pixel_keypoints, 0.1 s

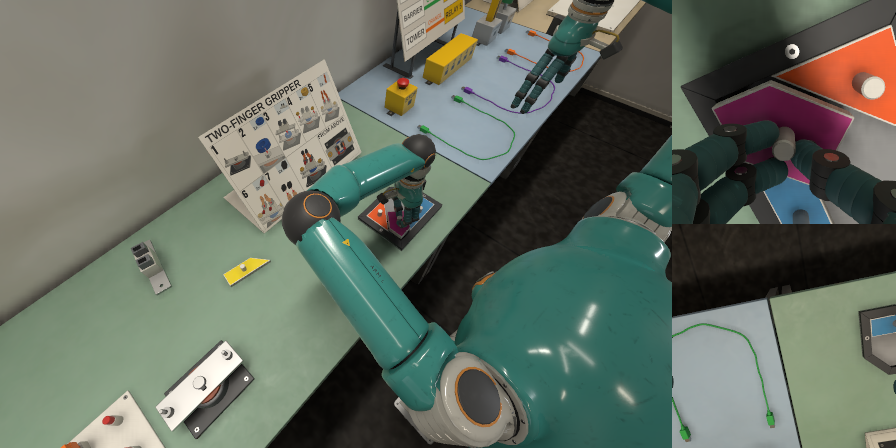R 444 -290 692, 2 54 84, -78 54 -33, 126, tips 0 -75 146, 12 74 147, -12 74 147. L 177 -19 864, 3 56 83, -36 -77 53, 3, tips 0 12 146, 12 -11 147, -12 -5 145. Base. Camera 768, -2 -54 -84

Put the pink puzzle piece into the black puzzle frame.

R737212500 L571447507562487503565493508t500497499i500507498m500501500 B500500500
